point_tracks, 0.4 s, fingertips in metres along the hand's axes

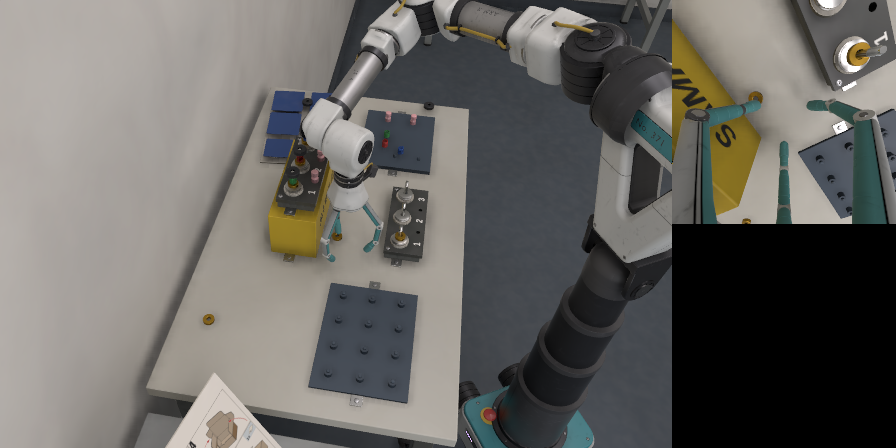R 22 47 1353, -1 67 74, 35 70 -63, 80, tips 0 -47 199, 40 23 199, -40 23 199. Base. Camera 1063, 2 -67 -74
0: (346.3, 206.8, 1.264)
1: (337.0, 228.4, 1.384)
2: (352.9, 260.4, 1.322)
3 thumb: (0.000, -0.047, 0.199)
4 index: (0.040, 0.023, 0.199)
5 middle: (-0.040, 0.023, 0.199)
base: (0.000, 0.000, 0.000)

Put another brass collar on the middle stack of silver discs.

0: (342.2, 210.5, 1.280)
1: (336.1, 231.0, 1.401)
2: (346.3, 264.0, 1.335)
5 middle: (-0.039, 0.023, 0.200)
